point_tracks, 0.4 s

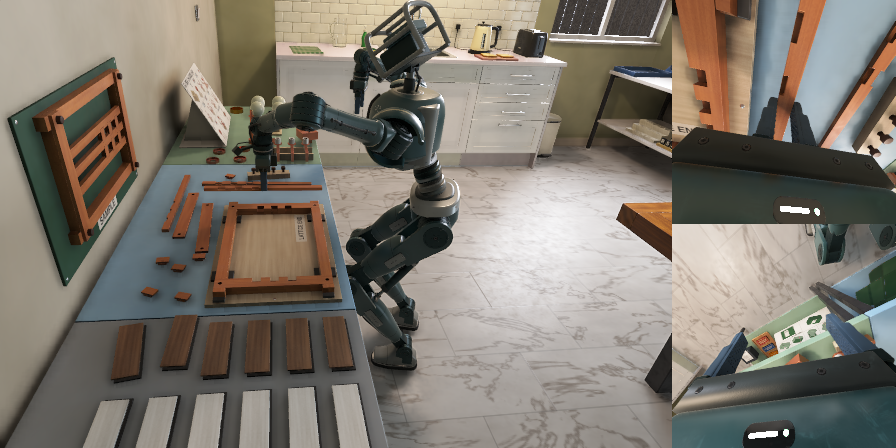R 102 -509 1925, -5 86 50, -19 49 -85, 110. L -245 -131 1504, -5 86 51, -11 -51 85, 20. Base. Camera 712, 5 -86 -50
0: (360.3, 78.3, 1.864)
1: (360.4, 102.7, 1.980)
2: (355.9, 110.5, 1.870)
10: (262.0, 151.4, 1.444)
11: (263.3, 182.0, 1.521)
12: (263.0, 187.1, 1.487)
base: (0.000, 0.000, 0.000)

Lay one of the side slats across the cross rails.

0: (360.3, 78.3, 1.864)
1: (360.4, 102.7, 1.980)
2: (356.0, 110.5, 1.869)
10: (263.1, 144.0, 1.414)
11: (263.4, 176.9, 1.483)
12: (264.9, 179.3, 1.467)
